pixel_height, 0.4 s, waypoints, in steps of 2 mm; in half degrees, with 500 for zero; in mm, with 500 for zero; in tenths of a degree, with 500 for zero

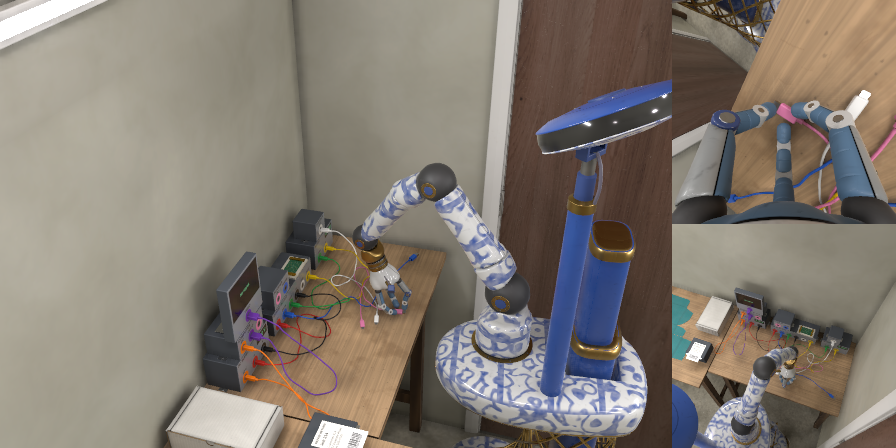R 125 1327 1609, 36 93 -11, -89 37 26, 21, tips 0 -19 147, 16 9 147, -16 9 147. Base. Camera 2189, -2 54 84, 100 4 0

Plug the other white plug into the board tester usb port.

R396302439498510499504t500498500i502501500m498501500 B500500500
